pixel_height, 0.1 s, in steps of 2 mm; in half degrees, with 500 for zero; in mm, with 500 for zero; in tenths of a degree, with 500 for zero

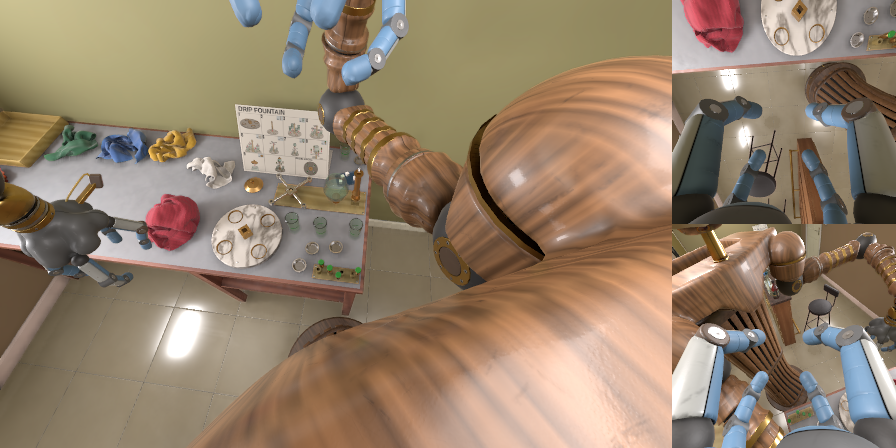R -25 121 255, -30 50 -81, -39 71 58, 79, tips 0 -49 179, 49 0 179, 0 49 179, -49 0 179. L -496 544 201, 0 100 0, 83 0 55, 90, tips 0 55 179, 55 0 179, 0 -55 179, -55 0 179. Base. Camera 1846, 0 89 47, 100 0 0

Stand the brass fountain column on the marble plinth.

R285058847506513496501t500500500i501500500m500501500r499500500 L118255651500500500499t500500500i500500501m500500501r500500501 B500500500
